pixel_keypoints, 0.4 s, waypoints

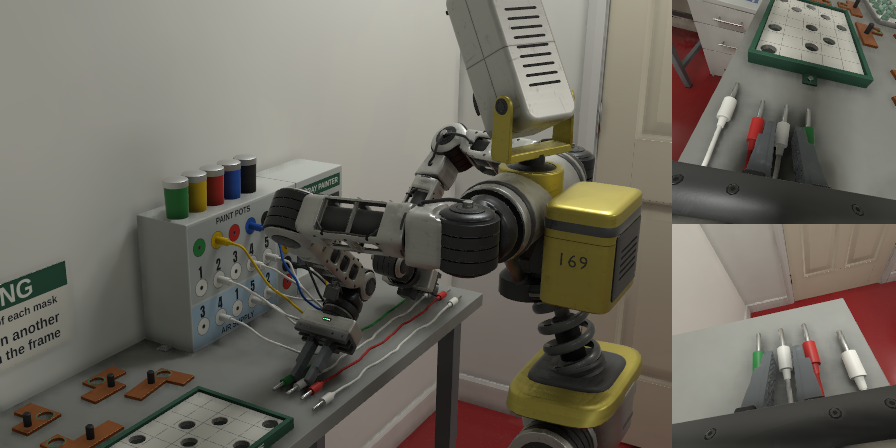R 202 144 1950, 44 33 83, 85 15 -51, 19. L -57 268 1566, -46 75 -47, -83 -17 54, 19. Base. Camera 756, 0 -95 -31

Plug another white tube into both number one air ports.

R570576501582596501598601501 L498646501458723501476732501
